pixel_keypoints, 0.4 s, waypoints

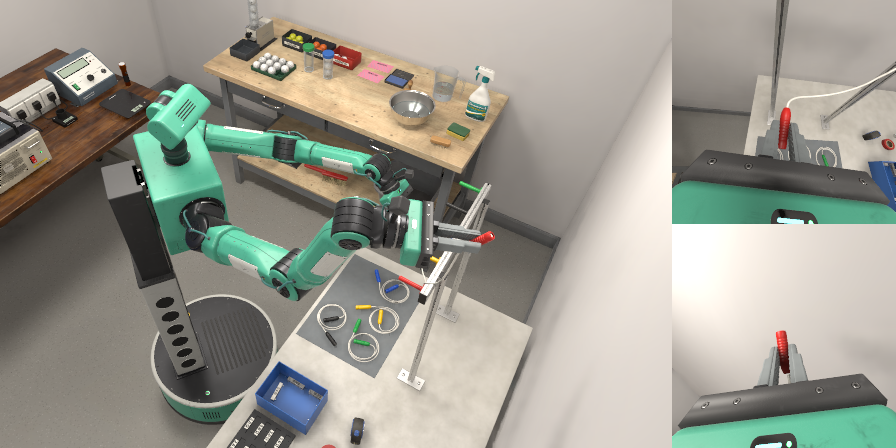R 235 30 903, 99 15 0, -12 80 -58, 14. L 252 -19 1732, 58 78 23, -59 60 -55, 14. Camera 1723, 3 -66 -75

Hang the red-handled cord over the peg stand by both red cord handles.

R516615503584622497584639511 L555447500573493502576488498
